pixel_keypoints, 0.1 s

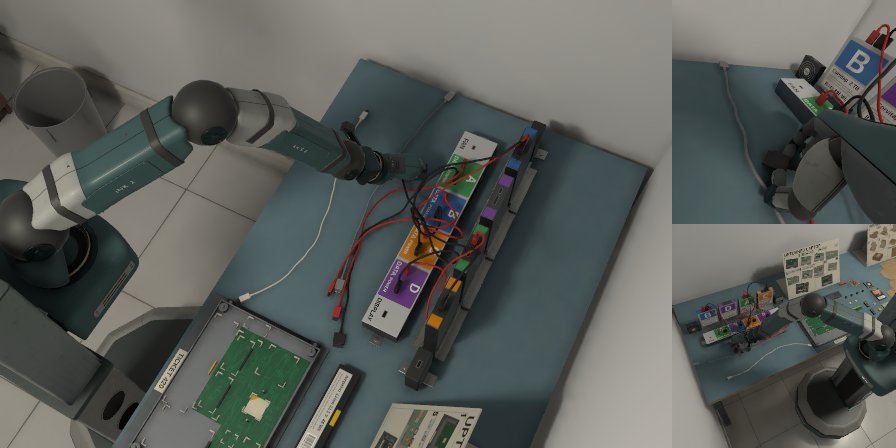R 140 -105 1648, 5 19 98, 100 -7 -4, 9, tips 18 30 106, 18 63 107, 6 45 63. Base. Camera 1431, -7 -44 -89

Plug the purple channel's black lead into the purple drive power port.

R565399494559423494568422494t500505499i501495499m500500500 B500500500
